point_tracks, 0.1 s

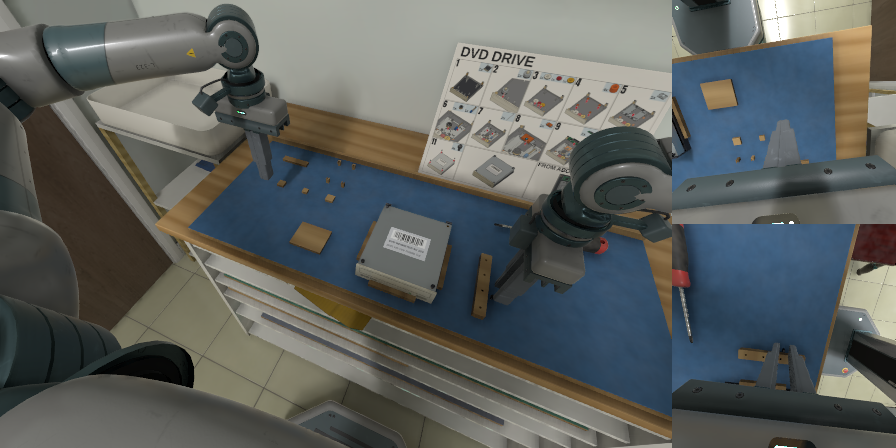R 286 113 501, -1 65 76, -41 69 -60, 17. L -151 -112 636, 1 64 77, -92 -30 26, 0. Camera 511, 0 -64 -77
0: (541.5, 248.1, 0.410)
1: (503.9, 280.5, 0.512)
2: (502.5, 298.5, 0.490)
10: (252.6, 121.0, 0.544)
11: (261.3, 170.0, 0.639)
12: (269.2, 172.4, 0.634)

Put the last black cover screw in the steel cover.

0: (539.9, 249.6, 0.413)
1: (503.1, 281.6, 0.515)
2: (501.6, 299.5, 0.493)
10: (252.6, 121.0, 0.544)
11: (261.0, 169.9, 0.639)
12: (269.3, 172.4, 0.633)
